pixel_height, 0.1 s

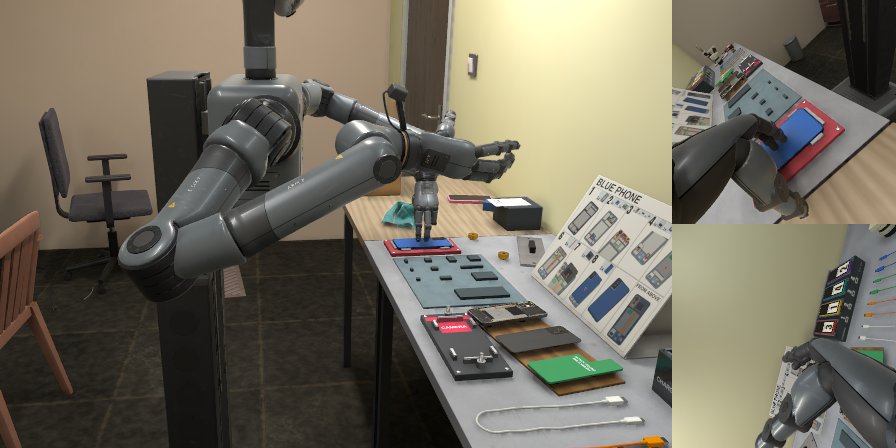R 241 178 1034, 59 -17 79, 77 42 -48, 96, tips 17 -13 122, 29 106 123, 6 107 125, -18 107 121. L 246 567 1699, 0 99 12, -3 -12 99, 82, tips 17 3 124, 28 -97 125, 6 -95 125, -13 -40 66. Base. Camera 610, 0 31 95, 100 -1 0

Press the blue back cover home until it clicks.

R479133432 L419223057504500500503t500500500i500501500m500494500r500500500 B500500500
